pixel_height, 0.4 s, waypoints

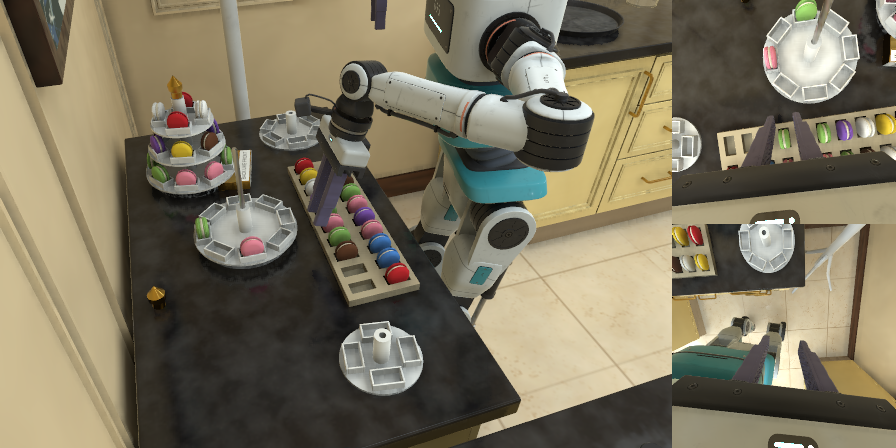R 98 458 1316, 0 100 0, -10 0 99, 50. L -36 619 774, -30 95 -10, -30 1 96, 31. Base. Camera 707, 0 64 77, 100 1 0

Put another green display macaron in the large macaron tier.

R377019249500500500500 L340218070501499499500
